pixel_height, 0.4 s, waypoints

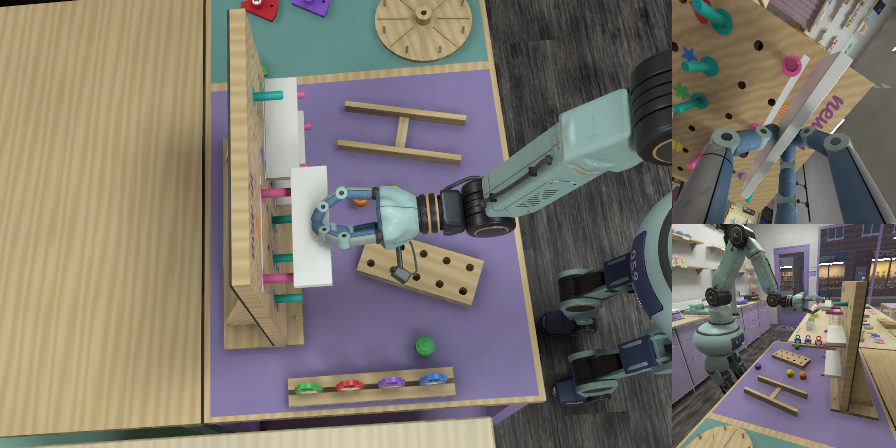R -87 1035 384, -100 7 -5, -7 -100 0, 7, tips 0 -14 144, 5 9 142, -5 9 142. Base. Camera 1368, -6 94 35, 100 6 0

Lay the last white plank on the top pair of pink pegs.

R297227326500500500501t500519488i482484484m518484484
